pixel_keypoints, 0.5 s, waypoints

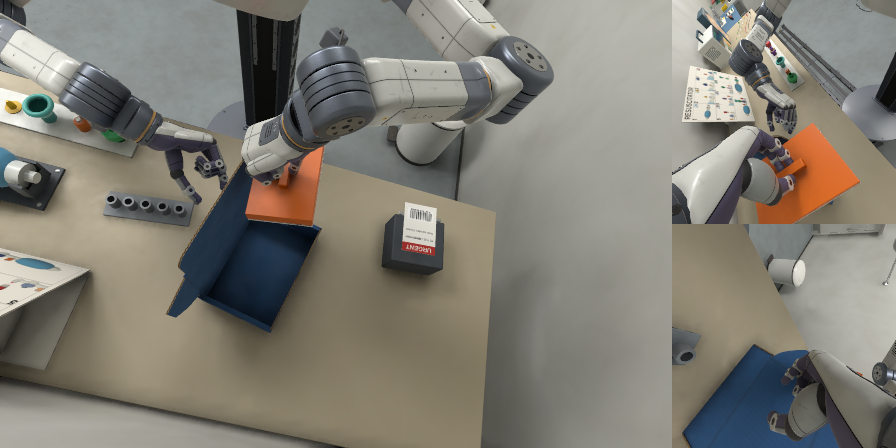R -233 -63 678, 31 89 34, 64 -46 61, 26, tips 15 18 124, 15 75 125, 6 44 74, -10 40 66, -21 39 59. L -81 -89 581, 10 35 93, 99 9 -14, 9, tips 15 -36 124, 23 -59 126, 5 -59 125, -10 -43 55, -22 -42 51. Camera 1612, 18 -31 -93

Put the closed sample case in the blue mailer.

R376330570380429554407420540t500500500i500500500m500500500r500500500l500500500 L427481611445527590435520588t502477490i498514495m500512494r500500500l500500500
